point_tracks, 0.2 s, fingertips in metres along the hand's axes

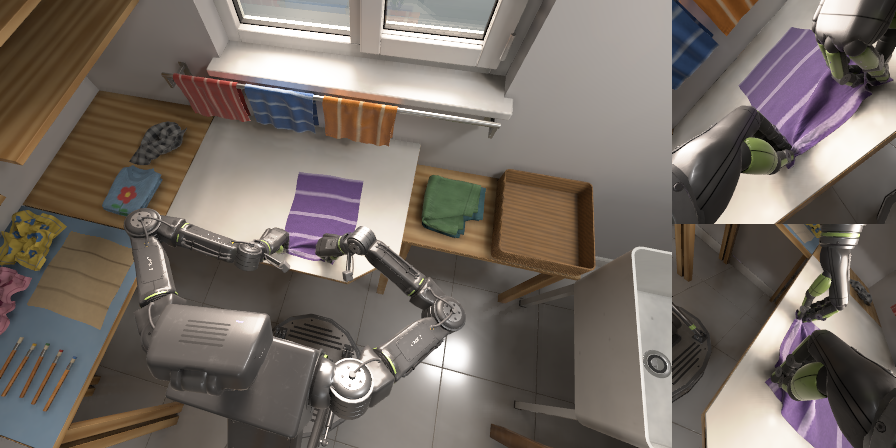R -23 116 1116, 6 38 92, -97 -18 14, 0, tips 13 46 122, 23 41 122, 2 53 127, -13 47 122, -28 49 110. L -176 85 1139, 7 39 92, -40 85 -33, 0, tips 15 -43 124, 17 -55 126, 3 -50 126, -13 -47 121, -27 -49 109. Base. Camera 1887, -7 -39 -92
0: (325.3, 246.1, 1.005)
1: (331.1, 258.0, 1.115)
2: (325.4, 256.8, 1.117)
3 thumb: (0.013, 0.046, 0.122)
4 index: (0.023, 0.041, 0.122)
5 middle: (0.002, 0.053, 0.127)
6 ring: (-0.013, 0.047, 0.122)
7 little: (-0.028, 0.049, 0.110)
10: (275.4, 235.1, 1.029)
11: (282.3, 250.2, 1.136)
12: (284.9, 245.1, 1.142)
13 thumb: (0.015, -0.043, 0.124)
14 index: (0.017, -0.055, 0.126)
15 middle: (0.003, -0.050, 0.126)
16 ring: (-0.013, -0.047, 0.121)
17 little: (-0.027, -0.049, 0.109)
base: (0.000, 0.000, 0.000)

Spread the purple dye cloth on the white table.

0: (326.1, 246.1, 1.005)
1: (331.9, 258.1, 1.114)
2: (326.1, 256.9, 1.117)
3 thumb: (0.015, 0.033, 0.123)
4 index: (0.022, 0.061, 0.126)
5 middle: (0.004, 0.064, 0.126)
6 ring: (-0.014, 0.068, 0.123)
7 little: (-0.030, 0.067, 0.111)
10: (274.9, 235.9, 1.028)
11: (281.8, 251.0, 1.135)
12: (284.5, 245.9, 1.141)
13 thumb: (0.016, -0.040, 0.122)
14 index: (0.021, -0.057, 0.125)
15 middle: (0.004, -0.059, 0.125)
16 ring: (-0.014, -0.061, 0.122)
17 little: (-0.029, -0.062, 0.110)
